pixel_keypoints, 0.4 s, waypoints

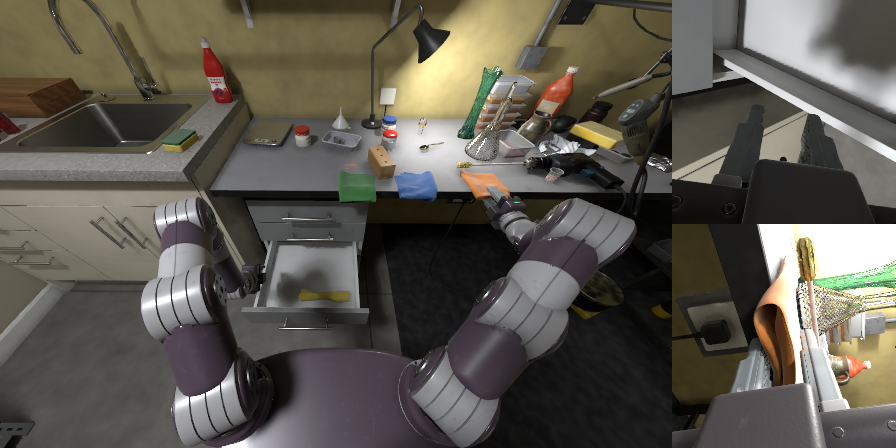R 513 -99 747, 0 -69 73, 0 -73 -69, 29. L -290 189 864, 0 3 100, 0 100 -3, 34. Base. Head 0 48. Camera 1291, 0 -67 -74

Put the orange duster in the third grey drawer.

R673489495650458486654449506 L412581500424582500424561500 B500500500
